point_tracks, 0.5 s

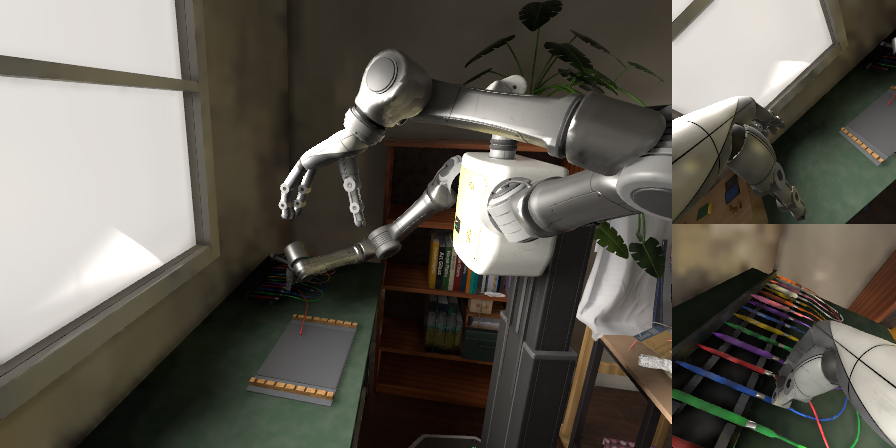R -186 257 1548, -27 90 33, 23 -28 93, 0, tips 18 44 123, 19 58 124, 7 49 70, -10 46 62. L -15 -18 649, -2 96 28, 93 12 -35, 104, tips 9 10 133, 25 -112 135, 6 -113 135, -11 -113 131. Base. Camera 718, 2 -96 -29
0: (295.9, 260.8, 1.508)
1: (288.1, 287.8, 1.539)
2: (289.8, 285.7, 1.558)
3: (0.018, 0.044, 0.123)
4: (0.019, 0.058, 0.124)
5: (0.007, 0.049, 0.070)
6: (-0.010, 0.046, 0.062)
10: (327.2, 140.2, 0.615)
11: (360.9, 216.9, 0.628)
12: (293.4, 208.6, 0.671)
13: (0.009, 0.010, 0.133)
14: (0.025, -0.112, 0.135)
15: (0.006, -0.113, 0.135)
16: (-0.011, -0.113, 0.131)
base: (0.000, 0.000, 0.000)

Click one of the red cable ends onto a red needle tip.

0: (293.0, 260.5, 1.510)
1: (285.1, 287.4, 1.541)
2: (286.9, 285.3, 1.560)
3: (0.022, 0.075, 0.104)
4: (0.026, 0.030, 0.103)
5: (0.007, 0.049, 0.068)
6: (-0.011, 0.047, 0.061)
10: (327.0, 140.3, 0.615)
11: (360.8, 217.0, 0.628)
12: (293.3, 208.7, 0.671)
